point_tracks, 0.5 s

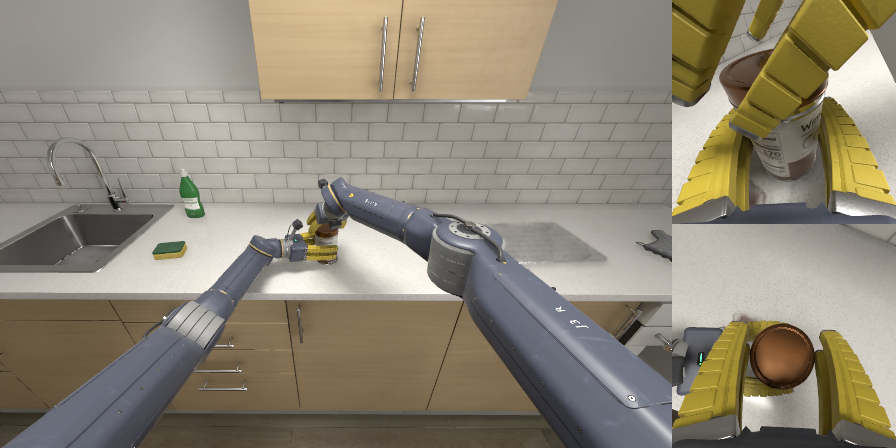R -36 2 911, -20 30 93, 96 -15 25, 81. L -21 71 940, 90 -5 43, 40 47 -79, 74. Camera 599, 0 -86 -51
0: (330.8, 211.8, 0.799)
1: (309.9, 226.0, 0.898)
2: (338.4, 221.5, 0.923)
10: (296.4, 246.2, 0.888)
11: (334.5, 250.5, 0.903)
12: (324.2, 236.4, 0.977)

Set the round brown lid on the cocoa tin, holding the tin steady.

0: (330.6, 212.0, 0.801)
1: (308.4, 227.1, 0.898)
2: (340.1, 222.0, 0.926)
10: (296.3, 246.2, 0.888)
11: (333.9, 249.8, 0.907)
12: (324.6, 237.1, 0.973)
